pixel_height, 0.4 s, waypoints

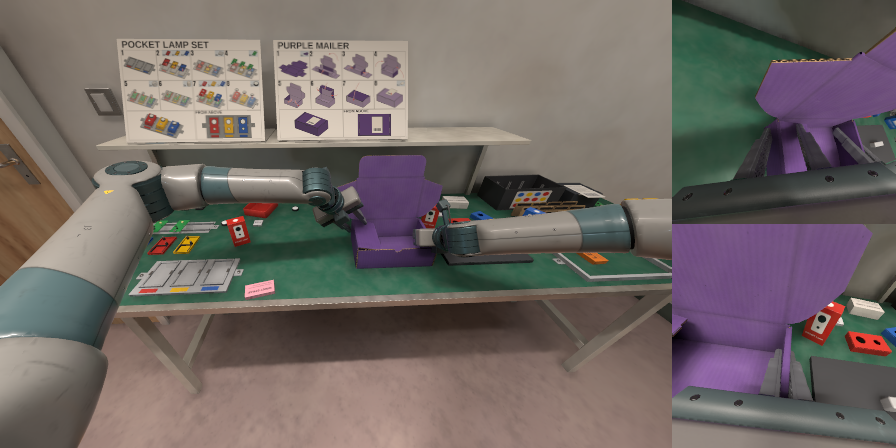R 283 468 609, -4 58 81, 100 0 5, 10. L 65 415 599, 43 75 50, 85 -52 5, 46. Base. Camera 492, 0 57 82, 100 0 0

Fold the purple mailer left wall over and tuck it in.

R417237014508501501498 L356226063510495536499 B500500500
